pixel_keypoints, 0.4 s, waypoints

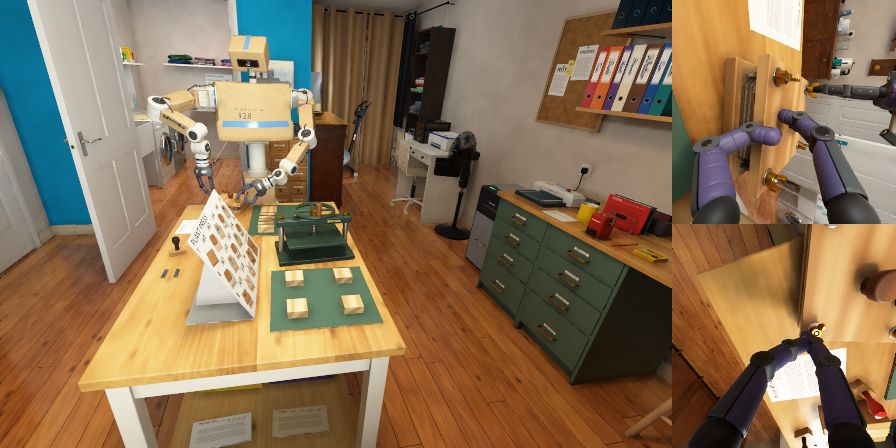R -649 -149 1621, -6 91 42, 99 10 -8, 0, tips 0 23 139, 0 28 157. L -497 -134 1664, -88 47 -6, -39 -79 -48, 0, tips 0 0 146, 0 -10 109. Base. Camera 1464, 5 -91 -41

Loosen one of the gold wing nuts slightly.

R371417514372452514376452513t500510490i500495500 L424444499401457500403462500t500498499i500500502 B500500500
